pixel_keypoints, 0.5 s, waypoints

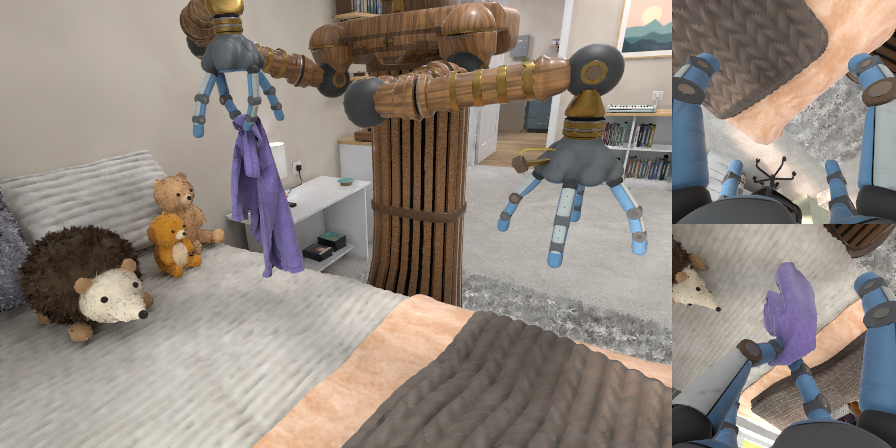R -211 -230 894, 6 92 38, 79 19 -59, 1, tips 0 -8 180, 116 0 177, 0 13 180, -115 0 177. L 427 18 734, 7 92 38, -81 -17 57, 195, tips 0 110 179, 110 0 179, 0 -110 179, -110 0 179. Base. Camera 618, -7 -93 -37

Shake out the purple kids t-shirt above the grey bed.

R390154441397249441401248445t500533475m500455462r500500500 L738418503668496502799529502 B500500500
